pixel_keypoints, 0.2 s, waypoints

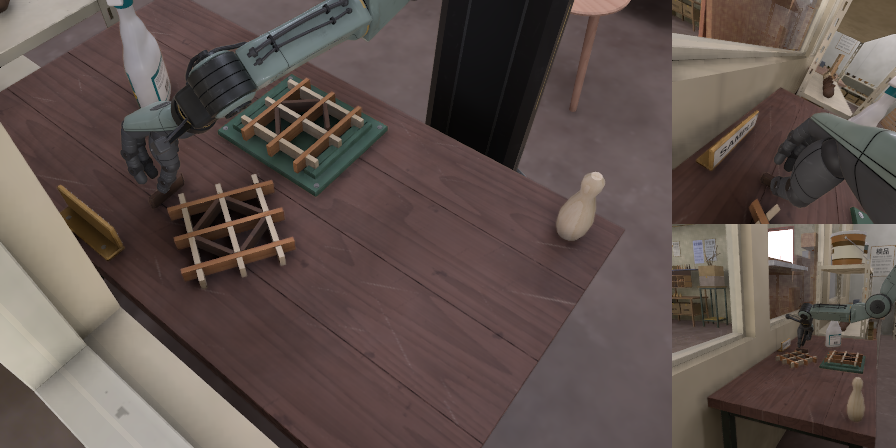R -294 -76 959, -16 69 70, -79 -52 33, 18, tips 20 37 148, 31 74 150, 8 75 150, -14 48 80. Base. Camera 777, -2 -59 -80

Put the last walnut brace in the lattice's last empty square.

R320358525330453523316438521t500500500i501499501m500499500r500500499 B501500500
